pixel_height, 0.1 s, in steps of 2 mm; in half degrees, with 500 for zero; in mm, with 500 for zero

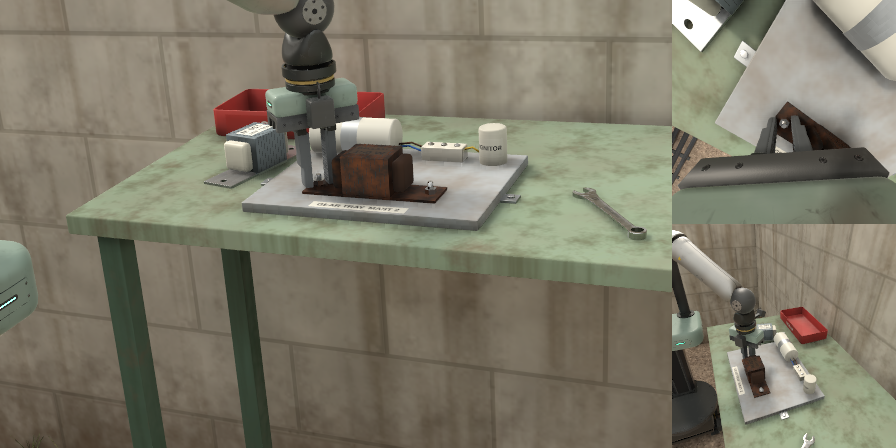R -61 476 1387, 0 100 0, 95 0 33, 20. Camera 1388, -3 37 93, 100 8 0

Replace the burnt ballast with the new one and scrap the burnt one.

R317173457500552500480
